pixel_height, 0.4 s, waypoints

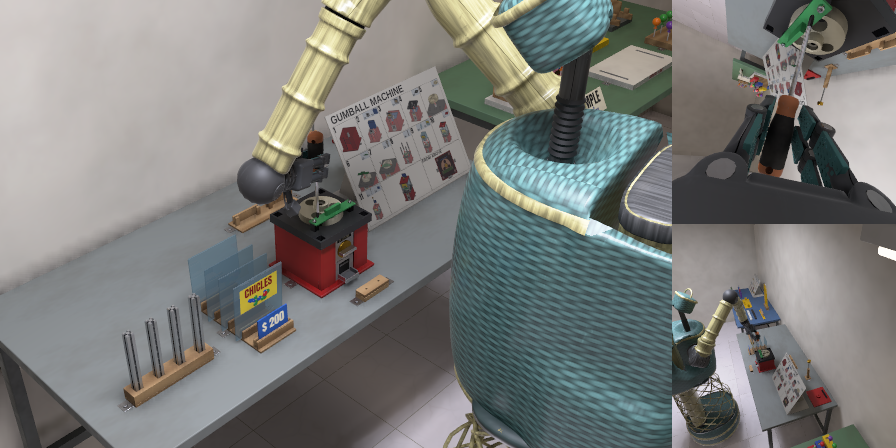R -49 876 1544, 39 34 86, -91 1 41, 32. Base. Camera 1191, 0 55 83, 100 0 0

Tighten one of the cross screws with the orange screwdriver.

R310164312499500500490 B500500500
